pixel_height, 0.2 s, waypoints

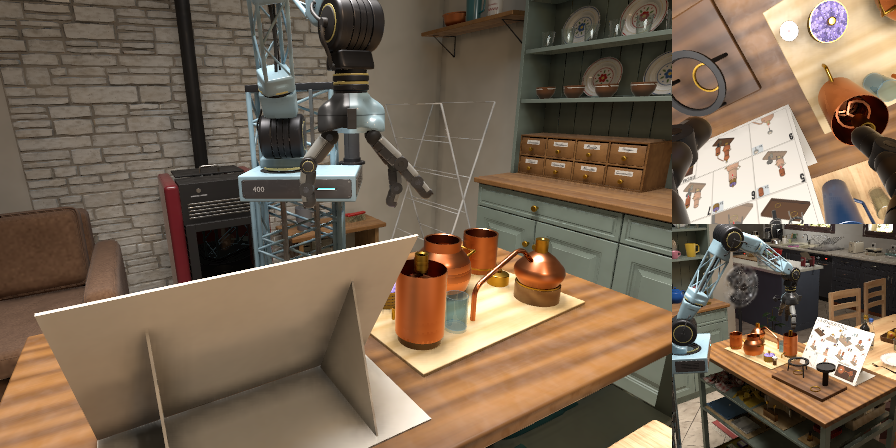R 23 160 720, -1 100 1, 100 1 -2, 124, tips 0 -76 176, 30 125 157, 0 71 178, -30 125 157. Camera 436, -1 28 96, 100 3 0

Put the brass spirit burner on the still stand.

R380201255501487500484t500507500i500500500m500489500r500500500
